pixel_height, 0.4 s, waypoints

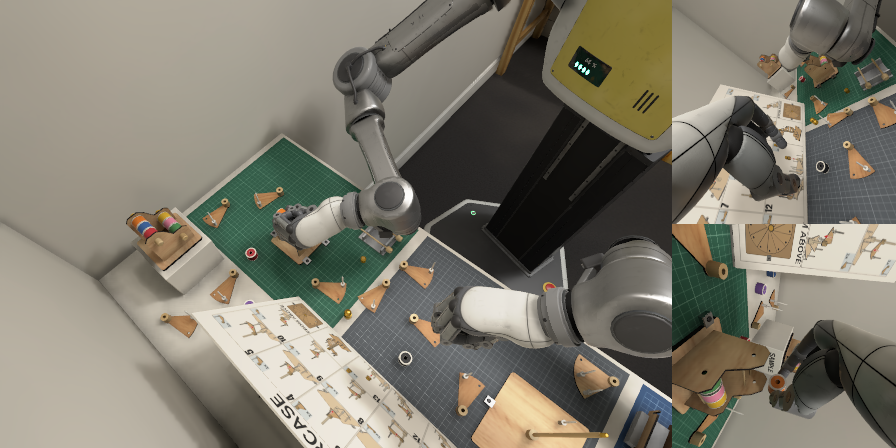R -128 624 375, -67 42 61, -67 -1 -74, 9, tips 15 32 134, 17 67 136, 7 47 74, -11 44 66. L 159 564 130, -18 97 -16, 93 12 -35, 24, tips 14 -23 134, 16 -79 135, 7 -47 80, -11 -44 72. Base. Camera 737, -3 87 50, 100 4 0

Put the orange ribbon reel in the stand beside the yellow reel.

R284218103501498499491t501506499i501495499m500500500r500500500 Lt500500500i500500500m500500500r500500500 B500500500
